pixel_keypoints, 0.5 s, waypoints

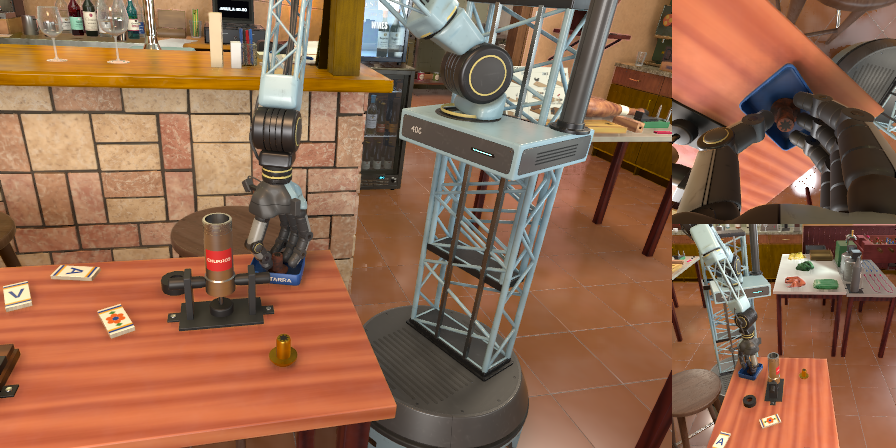R -128 69 1045, -6 90 44, 70 -28 66, 30, tips 0 -26 176, 30 20 176, 0 28 178, -30 20 176. Camera 570, 6 -90 -43

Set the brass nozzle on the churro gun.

R445433458428524447460506474t500479500i500524502m500518499r500524502
